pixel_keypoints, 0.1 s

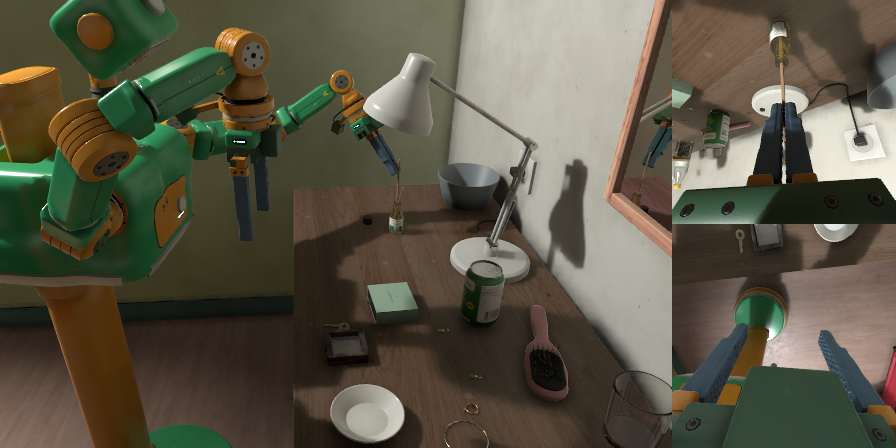R -116 -11 758, -1 88 48, -13 48 -87, 80. L 134 -127 1223, 52 84 11, 50 -41 76, 3. Camera 640, 0 -88 -48

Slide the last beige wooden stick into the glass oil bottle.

R413368500 L530353502558418500555422504
